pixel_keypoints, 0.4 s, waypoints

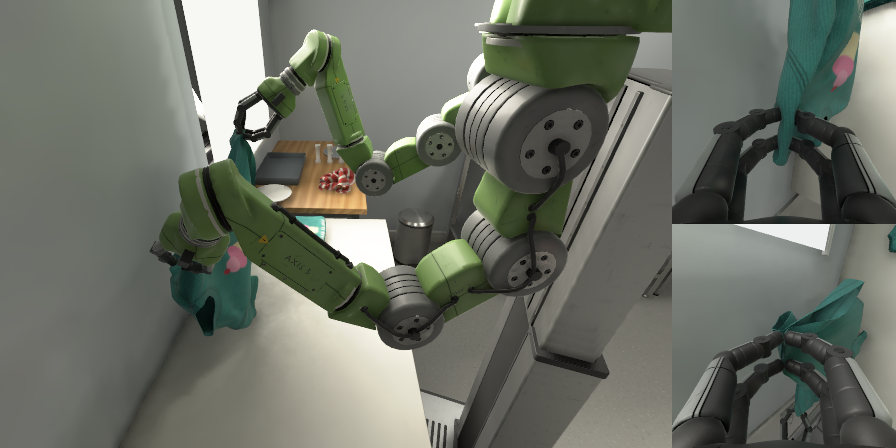R -222 -224 783, -75 61 25, 65 60 47, 0, tips 19 -8 144, 18 7 144, -18 7 144, -18 -8 145. L -264 53 568, -52 32 79, 83 42 38, 0, tips 19 8 145, 18 -8 144, -18 -9 144, -18 7 144. Base. Camera 711, 1 -85 -53

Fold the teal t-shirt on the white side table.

R441321522404368533411376531t500524485i500465475m500466476r500536476 L359474476342524456333517460t499476485i500534478m500534477r500466477 B500500500
